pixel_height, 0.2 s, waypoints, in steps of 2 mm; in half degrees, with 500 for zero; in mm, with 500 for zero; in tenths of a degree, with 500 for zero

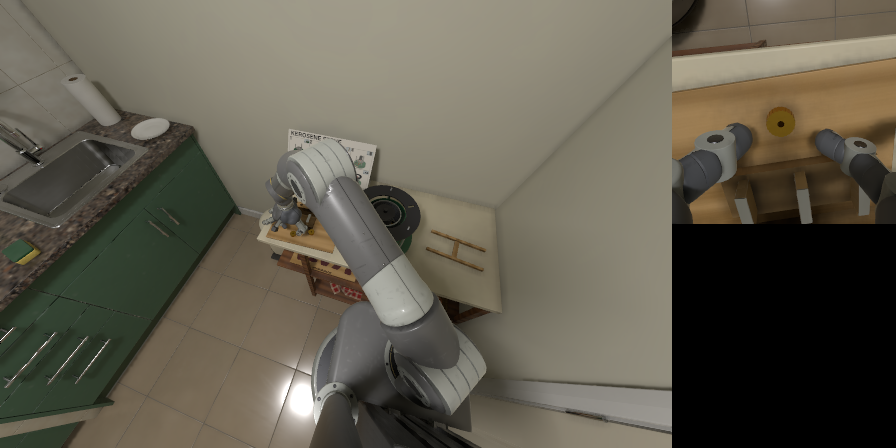R -198 846 518, -5 100 2, -90 -5 44, 50, tips 0 -38 176, 30 119 162, 0 36 178, -30 125 157. Base. Camera 1709, 0 84 54, 100 0 0

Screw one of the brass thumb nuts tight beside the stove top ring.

R291231418501501499486t500507500i500506494m500492500r500500500 B500500500
